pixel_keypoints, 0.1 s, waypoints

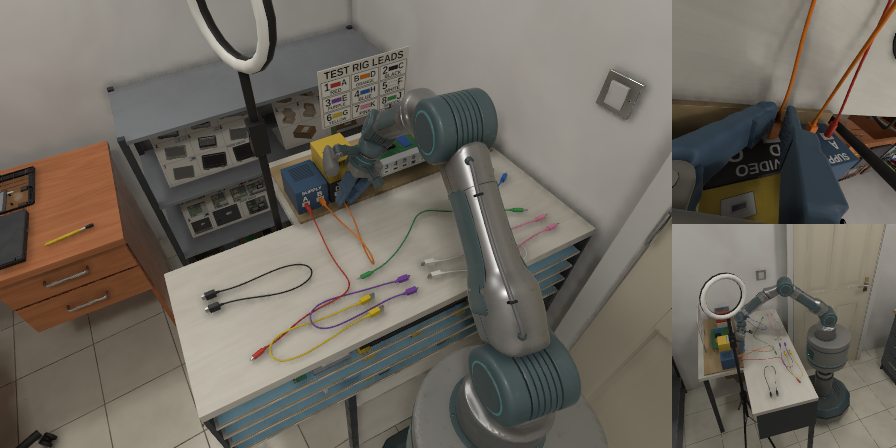R 16 -69 1193, -38 67 64, -84 5 -55, 11. Base. Camera 873, -6 -68 -73

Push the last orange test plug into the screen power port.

R522413502507460499501461503 B500500500
